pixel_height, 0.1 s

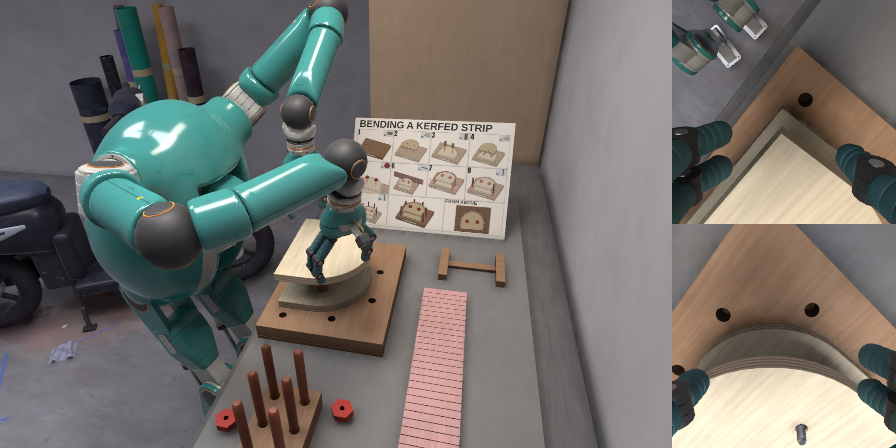R -19 564 748, -7 99 12, -86 0 -50, 90, tips 0 -54 146, 12 52 147, -12 53 147. L -102 565 981, -2 100 4, 93 0 36, 62, tips 0 40 146, 12 -39 147, -12 -39 147. Base. Camera 739, -3 53 85, 100 6 0

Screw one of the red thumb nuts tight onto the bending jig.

R341263175500499500498t500502500i500499500m500498500 L305205174500500500499t500500500i500500500m500500500 B500500500
